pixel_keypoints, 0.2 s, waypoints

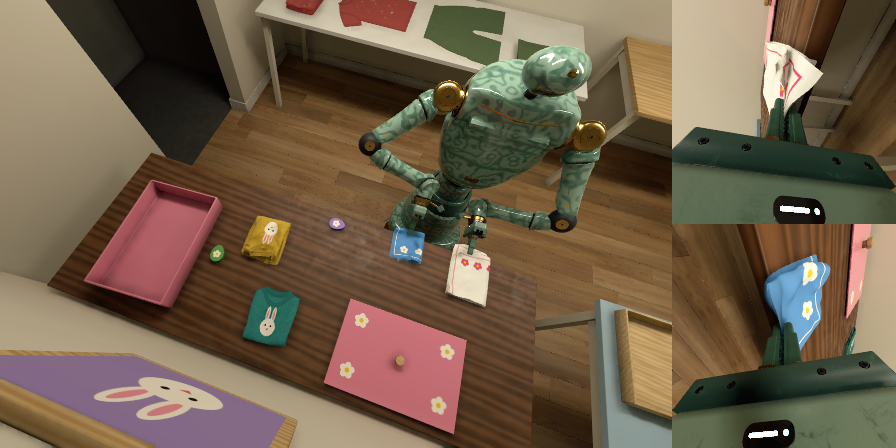R 317 33 1227, -29 93 23, -15 19 -97, 3. L 562 117 1207, -33 91 -24, 1 26 96, 4. Base. Camera 1124, 5 -42 -90

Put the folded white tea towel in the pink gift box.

R582470502572509497573510507 L638501500631540495633539505 B499500500
